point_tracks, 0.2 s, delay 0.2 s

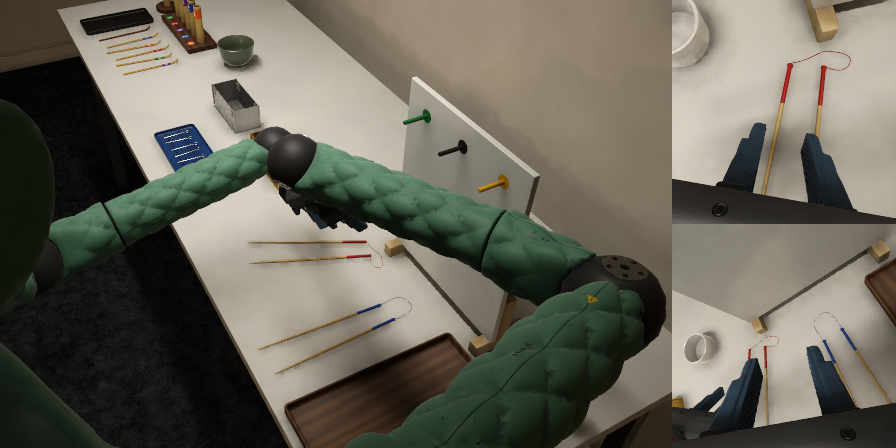R 36 -18 1206, 48 37 79, 24 81 -53, 41. L -31 -17 1461, 43 63 64, 3 70 -71, 33. Camera 1044, 2 -75 -66
0: (322.2, 185.1, 1.110)
1: (350.9, 199.5, 1.222)
2: (359.6, 226.8, 1.189)
10: (294.9, 178.1, 1.385)
11: (321.0, 223.9, 1.443)
12: (320.7, 207.0, 1.480)

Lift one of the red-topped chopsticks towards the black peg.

0: (315.4, 194.0, 1.192)
1: (342.3, 215.3, 1.298)
2: (347.1, 237.3, 1.267)
10: (307.2, 191.5, 1.424)
11: (327.4, 238.3, 1.480)
12: (326.8, 222.2, 1.520)
